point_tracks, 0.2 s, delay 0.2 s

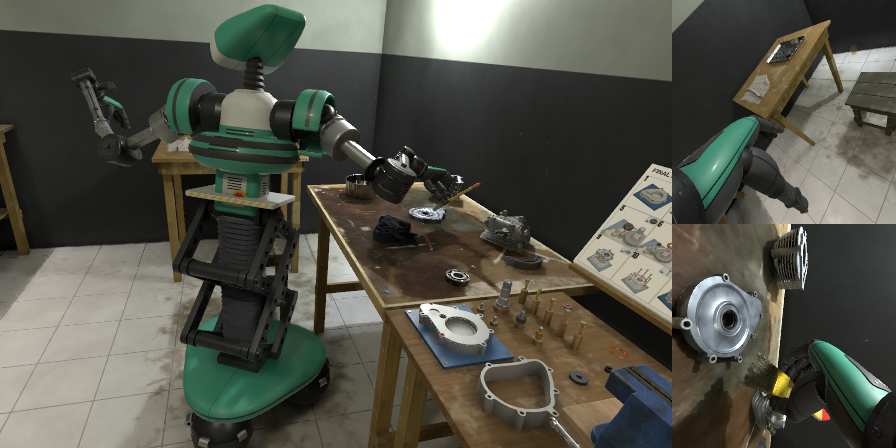R 390 -87 1477, 56 82 -12, 59 -30 75, 37, tips 15 20 124, 22 71 125, 4 72 125, -13 65 121, -28 67 109. L -866 -376 1649, -6 92 39, -27 37 -89, 96, tips 15 12 123, 21 -106 124, 4 -106 125, -13 -107 122, -28 -104 102. Base. Camera 581, 6 -92 -39
0: (425.5, 171.0, 1.491)
1: (442.3, 200.4, 1.455)
2: (448.5, 196.3, 1.498)
3: (0.015, 0.020, 0.124)
4: (0.022, 0.071, 0.125)
5: (0.004, 0.072, 0.125)
6: (-0.013, 0.065, 0.121)
7: (-0.028, 0.067, 0.109)
10: (110.9, 96.1, 1.602)
11: (104.4, 130.1, 1.597)
12: (126.0, 125.3, 1.701)
13: (0.015, 0.012, 0.123)
14: (0.021, -0.106, 0.124)
15: (0.004, -0.106, 0.125)
16: (-0.013, -0.107, 0.122)
17: (-0.028, -0.104, 0.102)
base: (0.000, 0.000, 0.000)

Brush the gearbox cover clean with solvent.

0: (404.3, 153.5, 1.539)
1: (421.7, 180.8, 1.512)
2: (426.0, 178.2, 1.545)
3: (0.018, 0.059, 0.110)
4: (0.021, 0.049, 0.119)
5: (0.004, 0.059, 0.121)
6: (-0.012, 0.061, 0.120)
10: (110.9, 96.2, 1.603)
11: (104.4, 130.2, 1.598)
12: (126.0, 125.4, 1.701)
